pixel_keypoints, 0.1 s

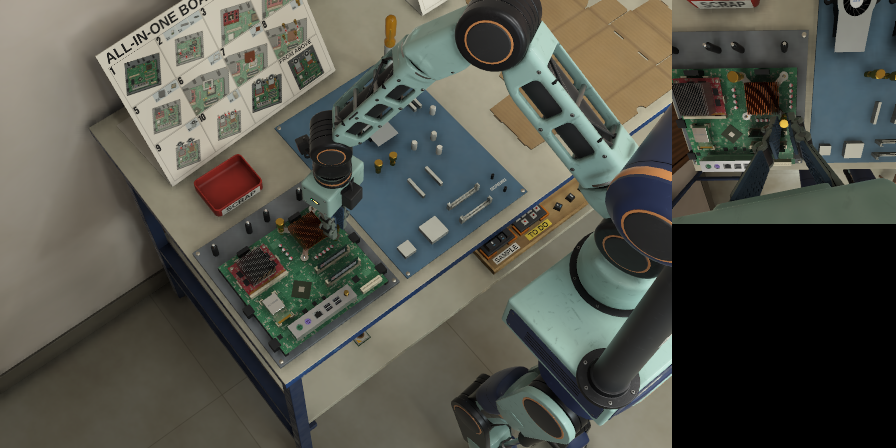R -2 1 1636, 2 47 88, 62 -70 36, 14. Base. Camera 1521, -2 -47 -88

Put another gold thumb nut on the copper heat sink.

R496452500493503503503496498 B500500500
